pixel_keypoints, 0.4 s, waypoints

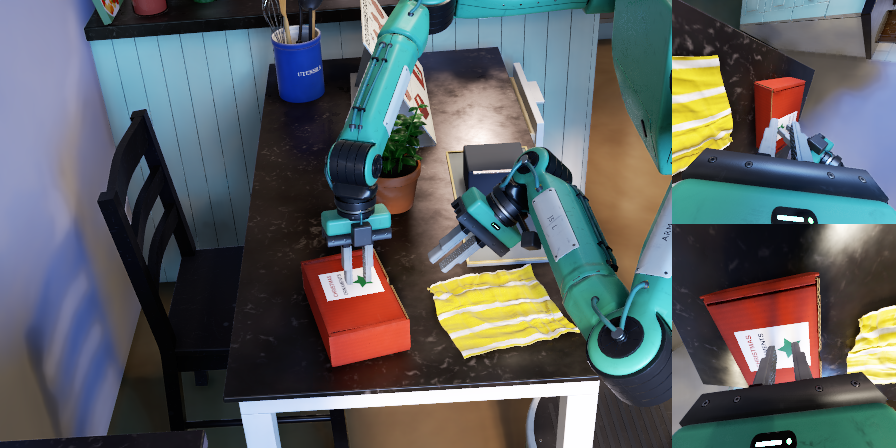R 38 88 1593, 4 90 43, 97 -13 20, 22. L 170 57 1479, -71 63 33, -70 -55 -46, 18. Base. Camera 1043, -8 -83 -56

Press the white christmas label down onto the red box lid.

R521485503508581503533576504 L659482500595543500610561500 B500500500
